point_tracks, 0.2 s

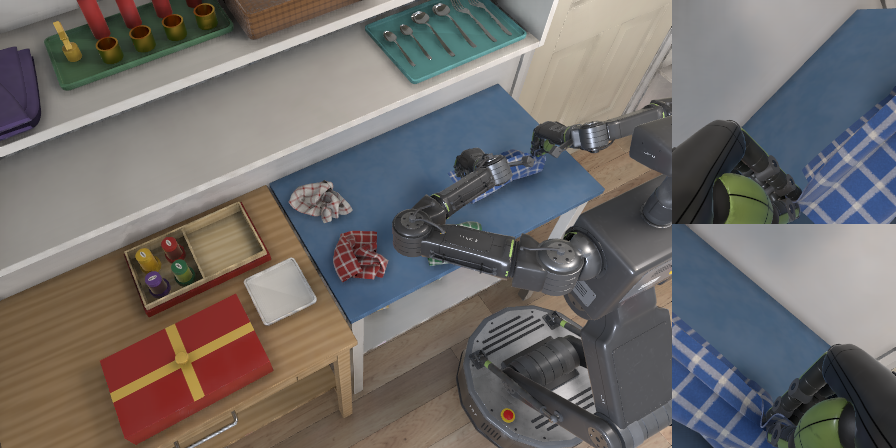R 596 -217 1647, -3 45 89, -51 -78 37, 0, tips 13 38 125, 21 51 126, 4 50 126, -12 47 121, -28 49 109. L 396 -144 1611, 2 43 90, 24 87 -43, 0, tips 12 -39 125, 20 -50 125, 4 -49 126, -12 -47 122, -27 -49 109. Base. Camera 2206, -4 -54 -84
0: (550.7, 125.8, 1.540)
1: (537.4, 152.7, 1.643)
2: (533.1, 147.8, 1.650)
3: (0.013, 0.038, 0.125)
4: (0.021, 0.051, 0.126)
5: (0.004, 0.050, 0.126)
6: (-0.012, 0.047, 0.121)
7: (-0.028, 0.049, 0.109)
10: (480.0, 150.8, 1.502)
11: (472.1, 176.3, 1.606)
12: (469.8, 170.6, 1.615)
13: (0.012, -0.039, 0.125)
14: (0.020, -0.050, 0.125)
15: (0.004, -0.049, 0.126)
16: (-0.012, -0.047, 0.122)
17: (-0.027, -0.049, 0.109)
base: (0.000, 0.000, 0.000)

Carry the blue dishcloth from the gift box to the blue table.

0: (546.6, 123.2, 1.556)
1: (534.5, 150.8, 1.657)
2: (530.3, 146.0, 1.665)
3: (0.016, 0.056, 0.118)
4: (0.020, 0.040, 0.122)
5: (0.004, 0.045, 0.123)
7: (-0.027, 0.050, 0.109)
10: (476.4, 147.7, 1.520)
11: (469.3, 173.9, 1.622)
12: (467.0, 168.3, 1.631)
13: (0.017, -0.057, 0.119)
14: (0.020, -0.040, 0.122)
15: (0.005, -0.045, 0.123)
